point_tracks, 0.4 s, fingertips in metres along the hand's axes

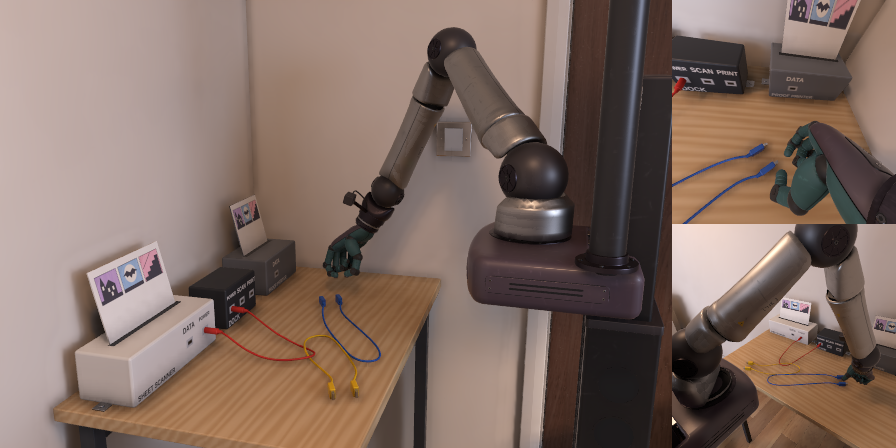R 14 132 1550, -6 98 -19, -74 9 67, 11, tips 18 29 106, 18 65 108, 7 44 74, -10 40 66, -21 39 60. Base. Camera 551, -1 -97 -24
0: (343.7, 228.9, 1.574)
1: (345.7, 278.4, 1.540)
2: (335.9, 278.8, 1.561)
3 thumb: (0.018, 0.029, 0.106)
4 index: (0.018, 0.065, 0.108)
5 middle: (0.007, 0.044, 0.074)
6 ring: (-0.010, 0.040, 0.066)
7 little: (-0.021, 0.039, 0.060)
base: (0.000, 0.000, 0.000)

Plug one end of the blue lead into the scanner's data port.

0: (344.3, 224.8, 1.537)
1: (339.5, 276.1, 1.515)
2: (335.8, 275.3, 1.545)
3 thumb: (0.018, 0.028, 0.106)
4 index: (0.018, 0.066, 0.107)
